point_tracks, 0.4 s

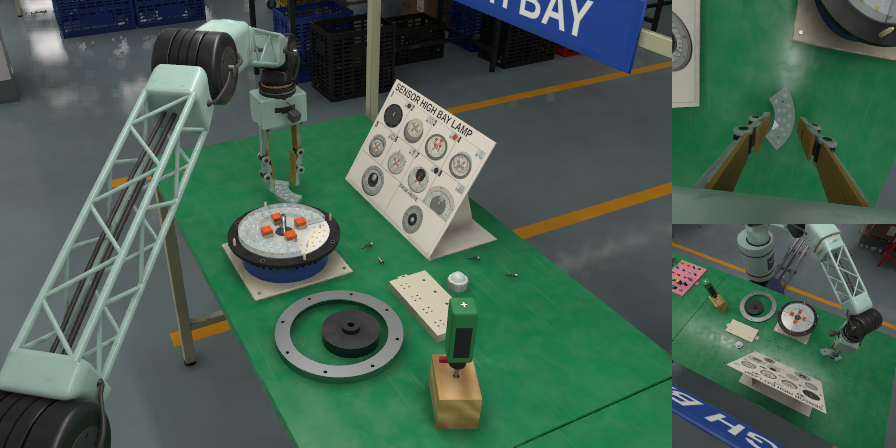R -139 -118 1771, 1 84 54, -89 25 -38, 56. Camera 913, -1 -84 -54
0: (279.1, 135.4, 1.706)
1: (294.9, 174.2, 1.786)
2: (267.9, 180.9, 1.757)

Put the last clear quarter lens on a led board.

0: (279.6, 143.8, 1.719)
1: (295.2, 181.9, 1.798)
2: (268.4, 188.7, 1.769)
